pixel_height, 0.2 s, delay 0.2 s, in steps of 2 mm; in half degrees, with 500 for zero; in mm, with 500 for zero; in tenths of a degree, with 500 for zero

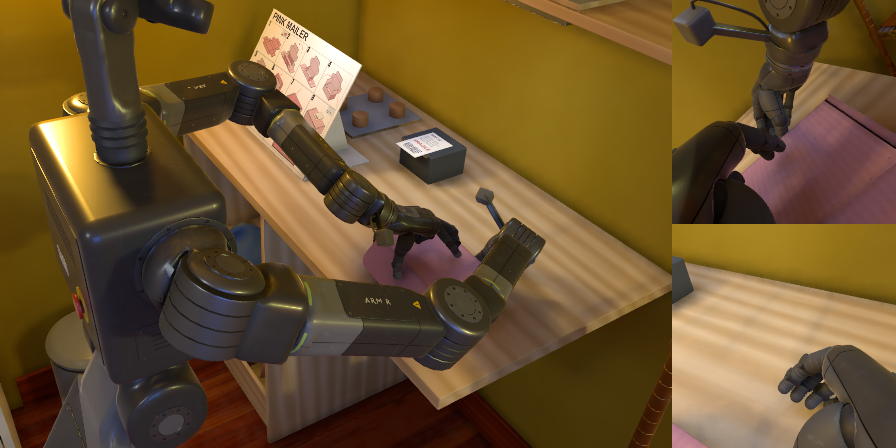R 331 853 1099, -37 81 45, 78 1 63, 59, tips 15 11 125, 21 85 125, 4 85 125, -13 85 121, -27 87 109. L 200 816 1028, 26 96 8, -92 27 -30, 96, tips 17 14 122, 24 -106 124, 7 -106 126, -10 -40 66, -21 -40 59. Base. Camera 1797, 2 58 81, 100 -4 0

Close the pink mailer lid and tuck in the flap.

R485254472500500500506t501494499i500500500m500500500r500500500l500500500 L429256494498500505494t497494502i500500499m500500500r500500500l500500500 B500500500
